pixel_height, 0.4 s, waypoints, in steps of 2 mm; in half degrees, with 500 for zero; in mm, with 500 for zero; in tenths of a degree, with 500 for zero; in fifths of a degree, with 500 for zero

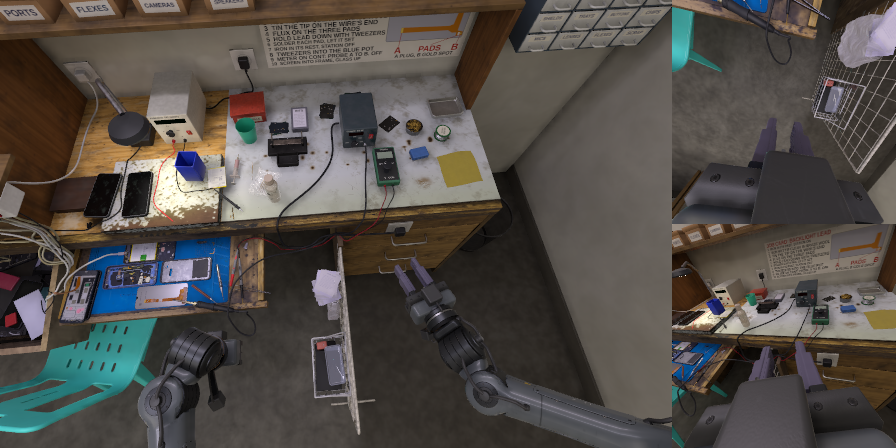R 168 740 215, -38 27 88, 92 0 40, 32. L -249 823 25, 0 100 0, 99 0 10, 22. Base. Head -6 66. Camera 1749, 0 91 41, 100 0 0

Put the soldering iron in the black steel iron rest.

R406267504 L229355463 B569593513 E501500
